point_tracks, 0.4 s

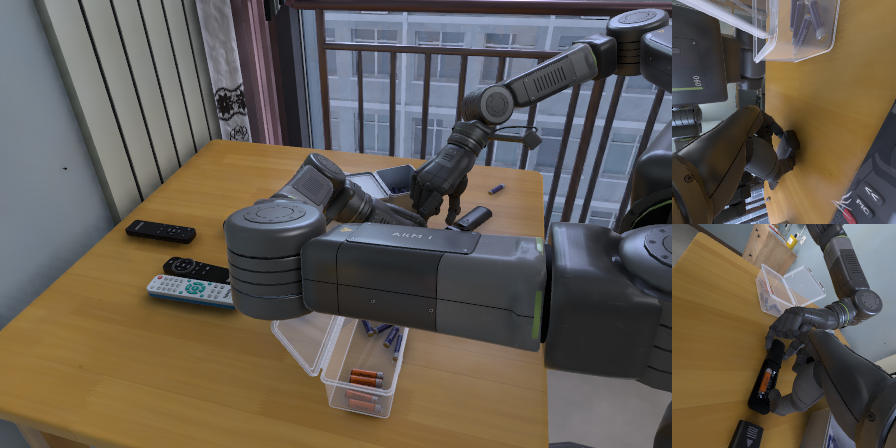R 176 4 902, -10 89 45, -72 25 -65, 39, tips 16 11 117, 15 86 118, 6 44 74, -10 40 66, -21 39 59. L 132 59 877, 50 34 79, -69 -39 61, 17, tips 13 -26 124, 14 -70 125, 7 -45 62, -10 -43 55, -22 -42 51. Base. Camera 573, -5 -82 -58
0: (449.7, 160.4, 0.848)
1: (445.8, 221.2, 0.921)
2: (425.8, 229.8, 0.882)
3: (0.016, 0.011, 0.117)
4: (0.015, 0.086, 0.118)
5: (0.006, 0.044, 0.074)
6: (-0.010, 0.040, 0.066)
7: (-0.021, 0.039, 0.059)
10: (382.5, 234.5, 0.782)
11: (404.6, 253.0, 0.889)
12: (421.6, 262.4, 0.866)
13: (0.013, -0.026, 0.124)
14: (0.014, -0.070, 0.125)
15: (0.007, -0.045, 0.062)
16: (-0.010, -0.043, 0.055)
17: (-0.022, -0.042, 0.051)
base: (0.000, 0.000, 0.000)

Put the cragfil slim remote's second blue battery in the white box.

0: (454.8, 157.7, 0.855)
1: (451.0, 218.1, 0.929)
2: (430.6, 226.8, 0.889)
3: (0.015, 0.008, 0.117)
4: (0.015, 0.085, 0.118)
6: (-0.010, 0.041, 0.065)
10: (384.6, 236.8, 0.788)
11: (409.6, 256.7, 0.890)
12: (419.8, 262.4, 0.876)
13: (0.019, -0.064, 0.107)
14: (0.022, -0.029, 0.106)
15: (0.007, -0.044, 0.063)
